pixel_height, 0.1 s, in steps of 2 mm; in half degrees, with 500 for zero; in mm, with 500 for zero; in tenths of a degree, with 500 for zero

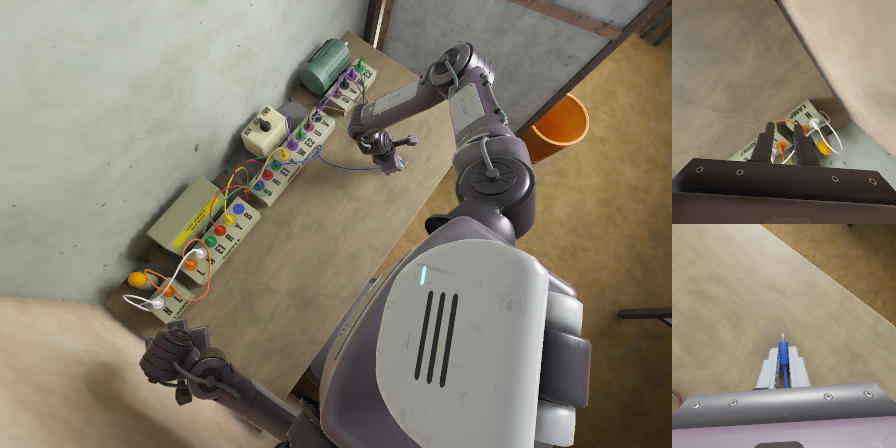R 245 1099 485, 50 86 9, 19 0 -98, 12. L -284 888 -25, -17 98 12, -97 -15 -17, 24. Base. Camera 1939, 4 97 25, 100 -5 0

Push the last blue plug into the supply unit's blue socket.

R397159432502502504488 L186335525 B500500500
